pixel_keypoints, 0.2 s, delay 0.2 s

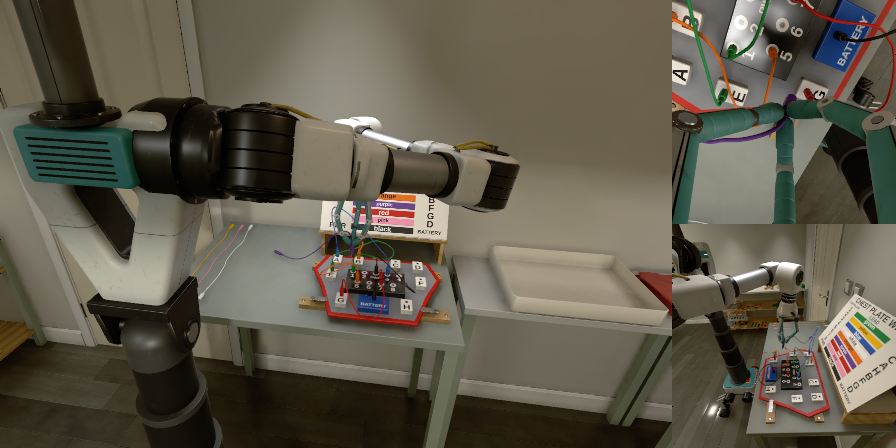R 44 44 1021, -8 93 35, -26 32 -91, 3, tips 0 -7 200, 8 5 201, -6 4 200. Base. Camera 1549, 2 -89 -46

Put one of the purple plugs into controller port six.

R540489527534546524533549531t500501499i493496498m504500499 B500500500
